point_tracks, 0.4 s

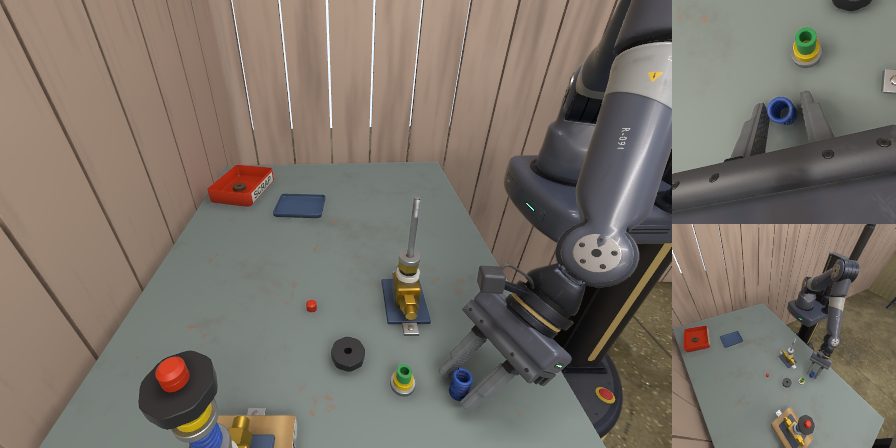R 162 208 436, -58 78 26, -35 -52 78, 36. Base. Camera 444, -3 -83 -56
0: (525.8, 317.8, 0.405)
1: (473.6, 402.6, 0.415)
2: (446.1, 364.5, 0.458)
base: (0.000, 0.000, 0.000)

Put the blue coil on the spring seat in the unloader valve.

0: (526.3, 318.4, 0.405)
1: (464.5, 390.0, 0.428)
2: (454.7, 376.3, 0.444)
